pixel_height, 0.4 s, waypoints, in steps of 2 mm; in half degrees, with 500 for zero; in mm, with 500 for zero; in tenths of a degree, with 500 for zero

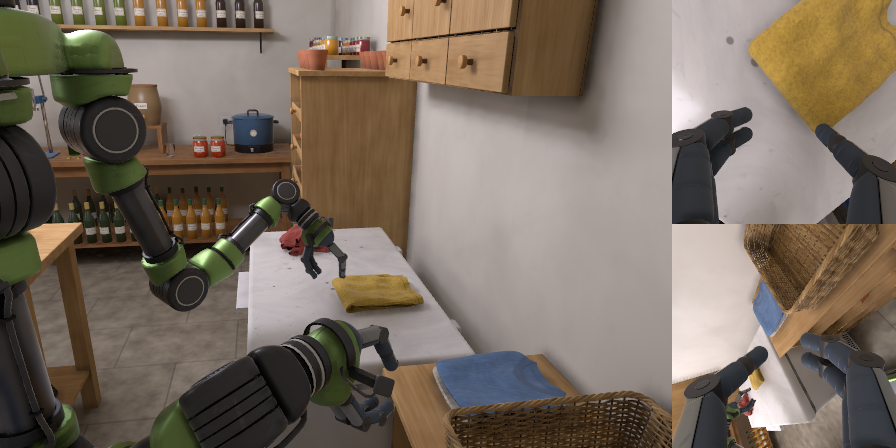R 63 384 509, 57 63 52, -31 76 -58, 34, tips 0 -26 146, 12 25 146, -12 25 147. L -15 542 1187, 25 97 6, 83 -18 -52, 65, tips 0 42 146, 12 -41 146, -12 -41 147. Base. Camera 1484, 0 32 95, 100 -1 0

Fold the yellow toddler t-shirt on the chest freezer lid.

R382382550500500500501t500500500i500499500m500500500 L333276461487447506501t500500500i500500500m500500500 B500500500
